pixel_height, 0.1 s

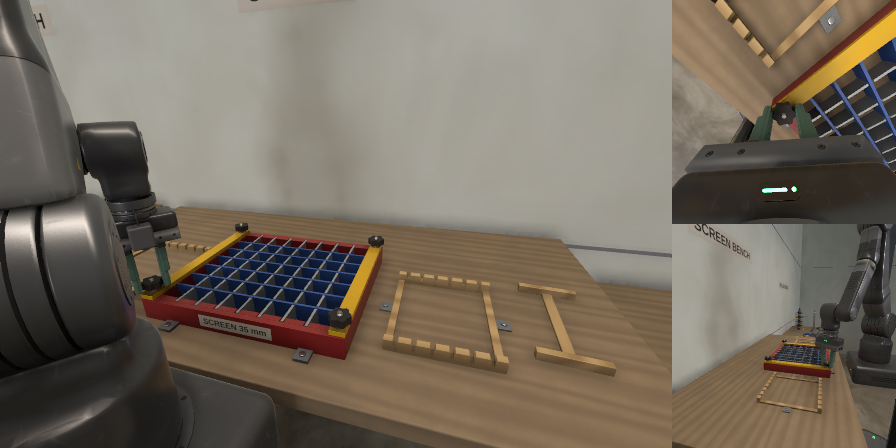R -322 282 475, 0 100 0, 80 0 60, 32. Base. Camera 345, -1 36 93, 100 2 0

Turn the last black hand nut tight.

R151281063500560500469 B500500500
